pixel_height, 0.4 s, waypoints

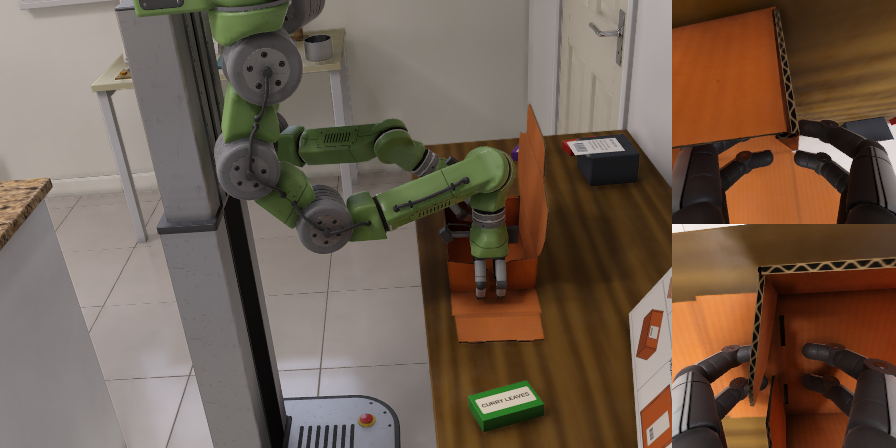R 207 844 1204, 0 100 0, 11 0 99, 36, tips 18 -26 131, 18 26 131, -18 26 130, -18 -26 131. L 241 786 1429, 76 64 -8, 22 -13 97, 21, tips 19 19 130, 18 -18 130, -18 -19 130, -18 19 130. Base. Camera 849, -5 49 87, 99 11 0

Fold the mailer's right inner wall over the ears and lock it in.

R488288005500500500513t500494501i500507501m500507501r500493501 L487206059496494515537t500519510i500478512m500478512r500522512 B500500500
